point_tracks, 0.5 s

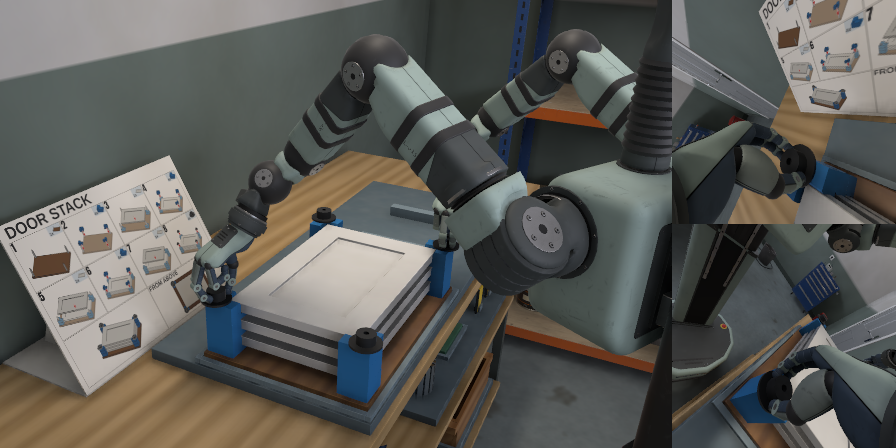R 222 30 1344, -4 91 41, -35 38 -86, 22, tips 4 22 103, 21 54 104, 6 60 104, -8 36 47. L -196 111 1126, -3 91 41, 81 -22 55, 25, tips 12 -20 104, 20 -59 105, 5 -57 105, -8 -34 49. Base. Camera 716, 3 -91 -41
0: (455.3, 181.3, 1.294)
1: (450.6, 234.3, 1.362)
2: (446.1, 242.9, 1.326)
3: (0.004, 0.022, 0.103)
4: (0.021, 0.054, 0.104)
5: (0.006, 0.060, 0.104)
6: (-0.008, 0.036, 0.047)
10: (212.5, 223.7, 1.077)
11: (227.7, 286.8, 1.138)
12: (203.2, 294.2, 1.113)
13: (0.012, -0.020, 0.104)
14: (0.020, -0.059, 0.105)
15: (0.005, -0.057, 0.105)
16: (-0.008, -0.034, 0.049)
base: (0.000, 0.000, 0.000)

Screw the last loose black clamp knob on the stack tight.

0: (453.4, 185.6, 1.300)
1: (448.4, 239.7, 1.361)
2: (445.4, 245.3, 1.338)
3: (0.014, 0.040, 0.098)
4: (0.019, 0.049, 0.103)
5: (0.005, 0.050, 0.102)
6: (-0.008, 0.035, 0.047)
10: (212.0, 230.6, 1.085)
11: (223.8, 295.5, 1.137)
12: (206.4, 297.9, 1.128)
13: (0.014, -0.042, 0.098)
14: (0.019, -0.049, 0.103)
15: (0.004, -0.048, 0.102)
16: (-0.008, -0.035, 0.047)
